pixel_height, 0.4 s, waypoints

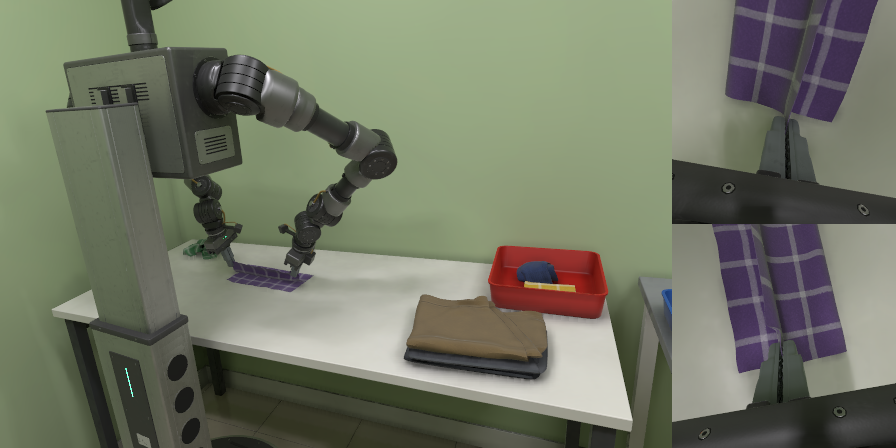R -180 587 1389, -31 85 42, 46 -26 85, 2. L -415 586 1515, 19 96 19, -46 25 -85, 2. Base. Camera 636, -2 30 95, 100 8 0

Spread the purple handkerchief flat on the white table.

R292280026500500500498 L227270026499500501498 B500500499
